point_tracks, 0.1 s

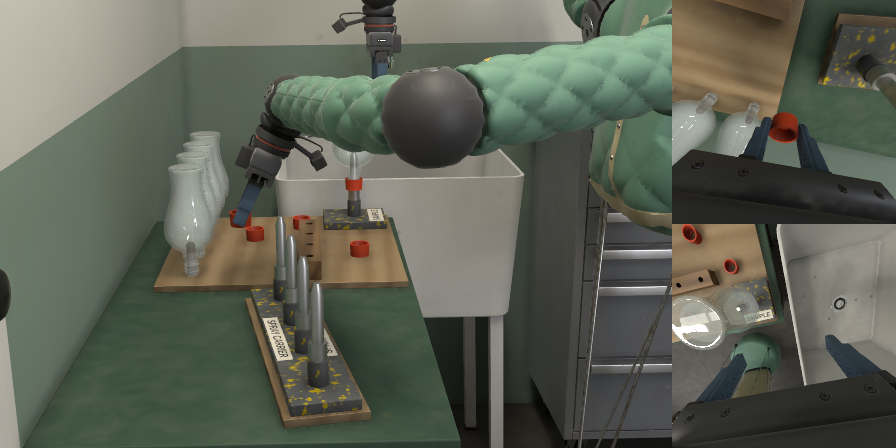R 92 -287 2011, 1 96 27, -5 -27 96, 110. L -158 -16 1585, -41 88 23, 4 27 -96, 36. Base. Camera 553, -1 -96 -27
0: (378.2, 30.6, 1.978)
1: (381.2, 92.1, 1.948)
2: (375.6, 84.2, 2.073)
10: (269.1, 149.0, 1.556)
11: (239.7, 217.8, 1.558)
12: (241.7, 209.0, 1.611)
base: (0.000, 0.000, 0.000)

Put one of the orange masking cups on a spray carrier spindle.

0: (378.1, 30.7, 1.979)
1: (381.1, 92.2, 1.948)
2: (375.5, 84.3, 2.074)
10: (276.2, 145.4, 1.503)
11: (246.2, 216.6, 1.506)
12: (247.8, 208.1, 1.556)
base: (0.000, 0.000, 0.001)
